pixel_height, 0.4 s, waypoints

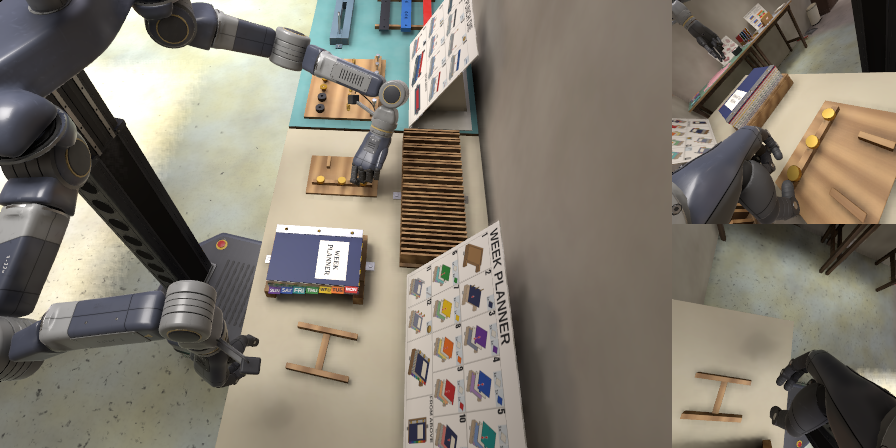R -196 770 227, 34 82 46, -48 57 -66, 29, tips 14 25 124, 23 68 126, 7 69 125, -10 40 66, -22 39 59. L 36 909 747, 0 100 0, 54 0 84, 18, tips 17 -23 107, 17 -70 108, 6 -43 74, -10 -40 66, -21 -39 59. Base. Camera 956, -4 84 55, 100 5 0

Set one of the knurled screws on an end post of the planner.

R247353186500500500499t500500500i500500500m499500500r500500499l500500500 L363182021500500500495t501495500i501504500m500500500r500500500l500500500 B500501500
